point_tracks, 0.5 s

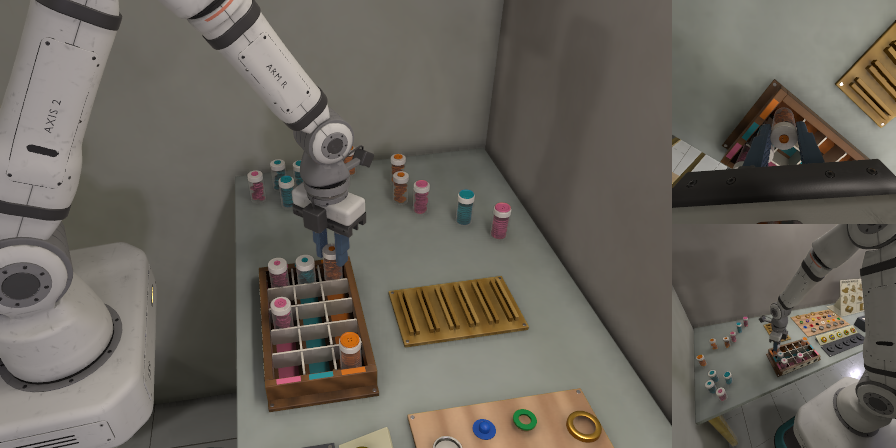R -7 49 967, 5 79 61, 80 34 -50, 30. Base. Camera 704, -5 -79 -61
0: (326.6, 193.0, 0.893)
1: (319.1, 246.9, 0.979)
2: (343.1, 257.8, 0.954)
base: (0.000, 0.000, 0.000)

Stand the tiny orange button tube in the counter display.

0: (327.2, 202.5, 0.904)
1: (316.3, 253.3, 0.994)
2: (347.2, 267.6, 0.962)
